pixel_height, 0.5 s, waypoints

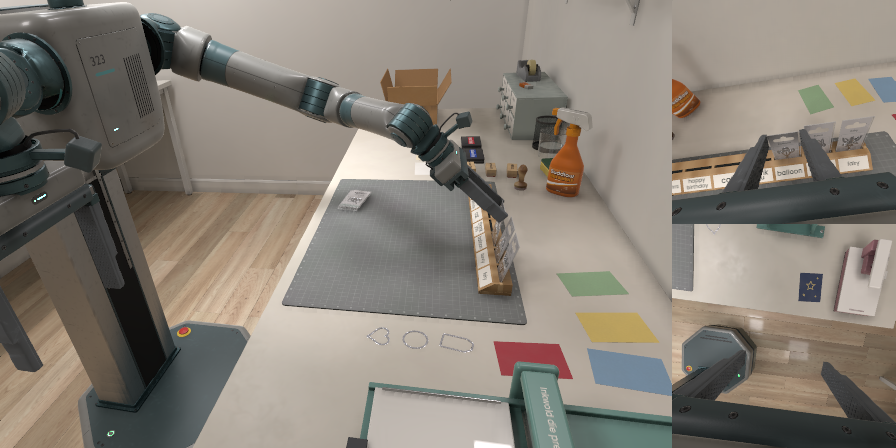R -328 323 402, 0 100 0, -22 0 -98, 128. L 311 457 843, 70 70 -15, -20 0 -98, 53. Base. Camera 564, -4 49 87, 100 7 0

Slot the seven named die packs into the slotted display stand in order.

R073313242500500500500 L497207107500500500515 B500500500
